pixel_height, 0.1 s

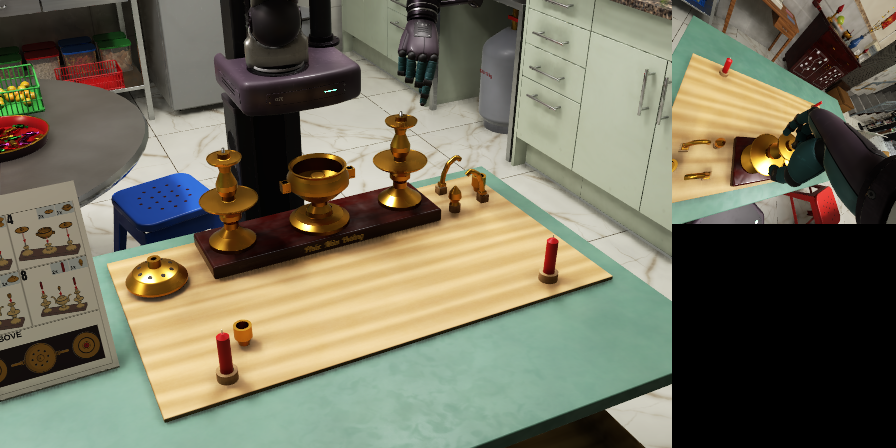R 156 553 1456, -8 100 -4, -8 -5 -100, 34, tips 15 14 124, 15 83 125, 6 44 74, -10 41 66, -21 39 59. Base. Camera 809, -1 50 86, 100 3 0

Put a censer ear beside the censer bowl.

R437100227500480509486t500509500i500488500m500500500r500500500l500500500 B500500500
